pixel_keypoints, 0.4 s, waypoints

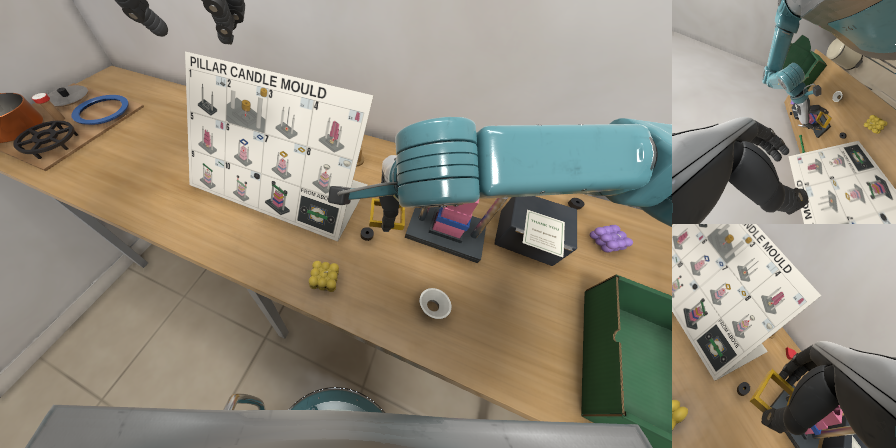R 87 -23 458, 0 58 82, 15 -81 57, 44, tips 15 17 124, 21 76 125, 4 76 125. L -141 -193 262, 4 14 99, -99 -8 6, 54, tips 15 -12 124, 21 -81 125, 4 -82 125. Base. Head 2 54. Camera 520, 0 -58 -81

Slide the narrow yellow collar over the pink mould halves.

R678295464637418480640390461t503537489i499475493m500486496 L224065500317198500390203500t500500500i500500500m500500500 B500500500
